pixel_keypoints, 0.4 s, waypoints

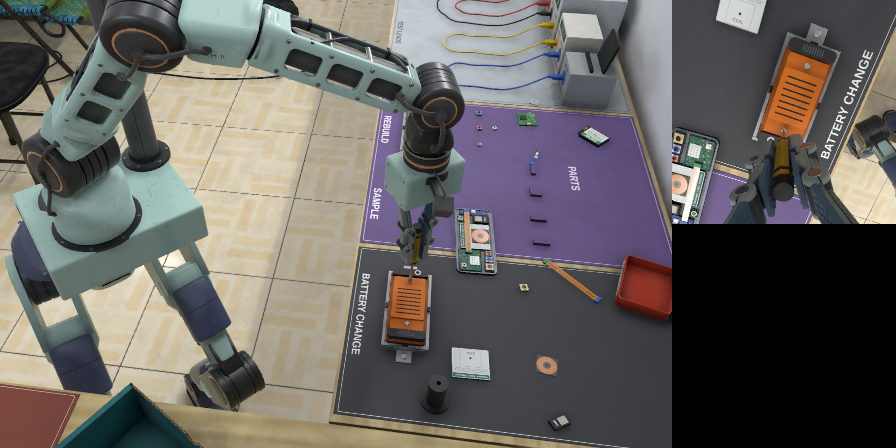R 123 38 1007, 0 70 71, -89 32 -32, 13. Base. Camera 856, 0 -70 -72

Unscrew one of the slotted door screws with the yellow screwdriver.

R584451499578528501576541498
